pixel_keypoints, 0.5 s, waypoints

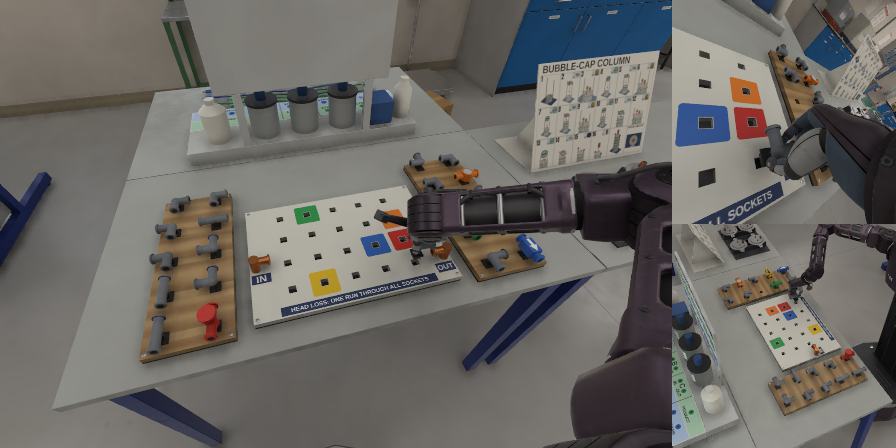R 180 43 653, 0 68 73, 51 -63 59, 12, tips 14 21 104, 13 56 105, 5 37 59, -8 34 52, -18 33 47. Base. Head -15 47. Camera 567, 0 -68 -74

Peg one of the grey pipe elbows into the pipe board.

R592478505581540514584530502t500502500i501498499m500500500r500500500l500500500 B500500500
